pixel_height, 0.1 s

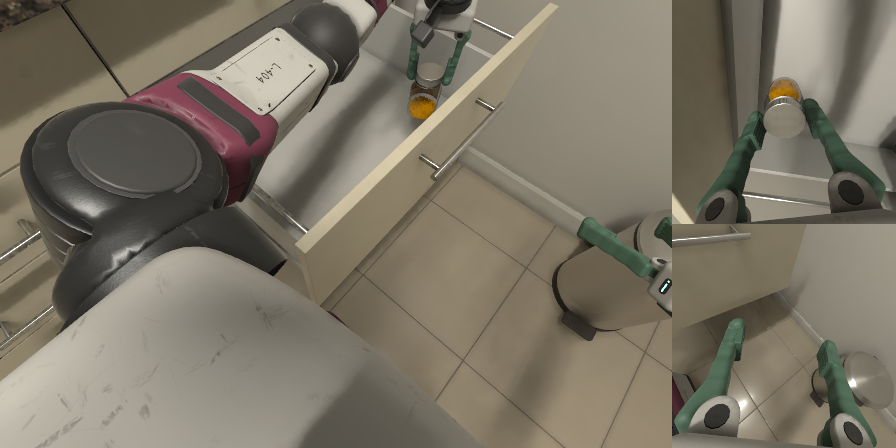R 385 383 181, -1 52 85, 100 1 1, 90. L 172 403 512, 5 100 -1, -95 5 30, 47. Camera 596, 0 90 45, 100 0 0

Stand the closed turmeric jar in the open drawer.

R629229214500500500500 L423091150501502503487
